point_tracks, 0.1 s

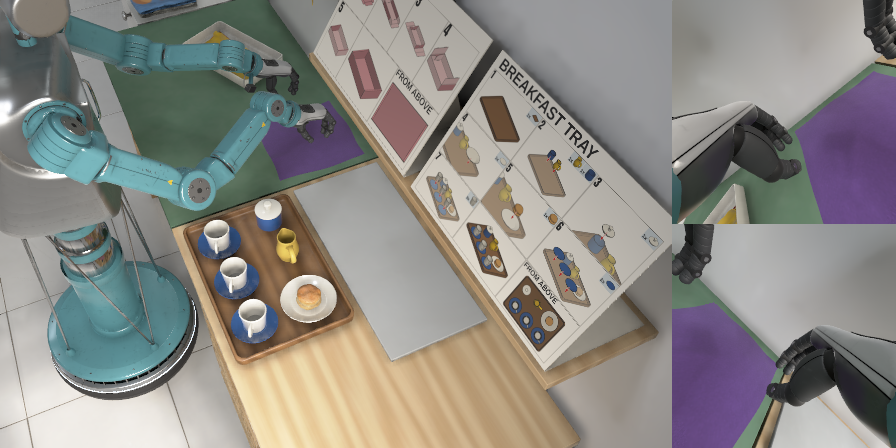R -50 -238 1869, 16 55 82, 85 -50 17, 26, tips 15 26 124, 21 67 125, 4 67 126. L -142 -368 1977, 16 55 82, -85 50 -17, 26, tips 15 -26 124, 21 -68 126, 4 -67 126. Base. Camera 1392, -1 -64 -77
0: (307.5, 102.6, 1.770)
1: (308.9, 137.9, 1.865)
2: (323.7, 129.6, 1.873)
3: (0.015, 0.026, 0.124)
4: (0.021, 0.067, 0.125)
5: (0.004, 0.067, 0.126)
10: (274.7, 60.9, 1.879)
11: (277.6, 96.2, 1.973)
12: (291.7, 88.5, 1.981)
13: (0.015, -0.026, 0.124)
14: (0.021, -0.068, 0.126)
15: (0.004, -0.067, 0.126)
base: (0.000, 0.000, 0.000)

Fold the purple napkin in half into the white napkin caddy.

0: (307.0, 101.7, 1.772)
1: (308.4, 137.2, 1.866)
2: (323.2, 128.8, 1.874)
3: (0.015, 0.026, 0.125)
10: (274.2, 60.1, 1.881)
11: (277.3, 95.6, 1.975)
12: (291.4, 87.8, 1.983)
base: (0.000, -0.006, -0.010)
